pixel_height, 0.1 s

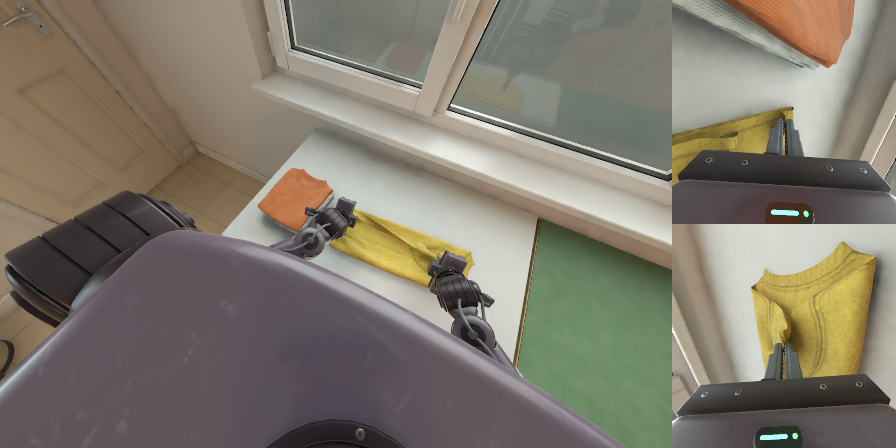R 312 646 214, 28 75 60, -31 66 -68, 3. L 44 655 391, 27 75 61, 31 -66 68, 3. Base. Camera 682, 0 88 47, 100 0 0

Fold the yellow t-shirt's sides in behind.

R440260036501500499497 L348211028500500500497 B500500500
